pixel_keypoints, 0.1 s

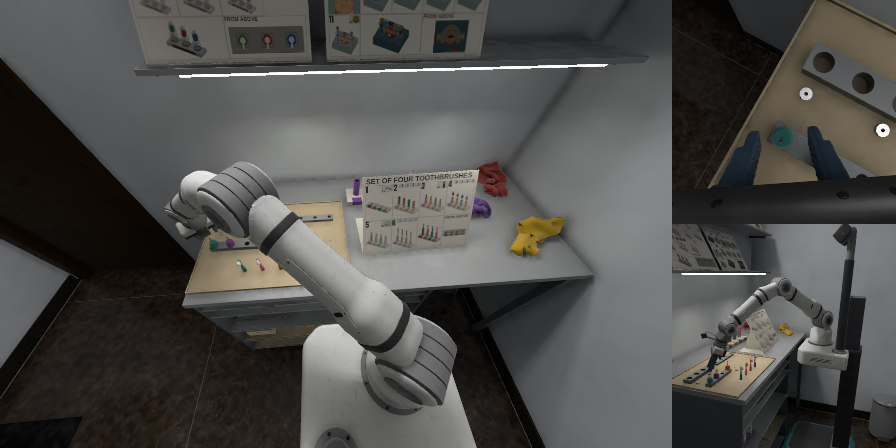R -472 32 820, -24 34 91, 79 -48 39, 46. Base. Camera 759, 0 -63 -77

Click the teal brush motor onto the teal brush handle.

R360495499361519499379506499
